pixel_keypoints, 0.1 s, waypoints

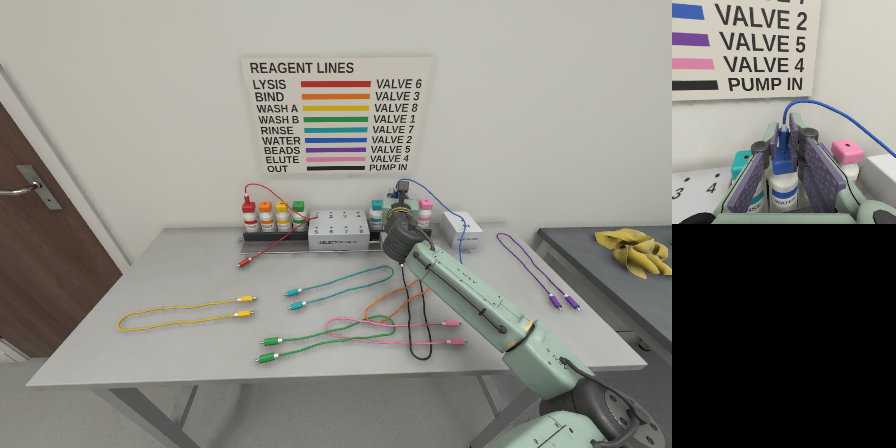R 175 -91 730, 14 -51 85, 99 8 -12, 13. Base. Head 6 36. Camera 1364, 0 -81 -58

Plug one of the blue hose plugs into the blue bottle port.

R560488514555459510561459512 E500501
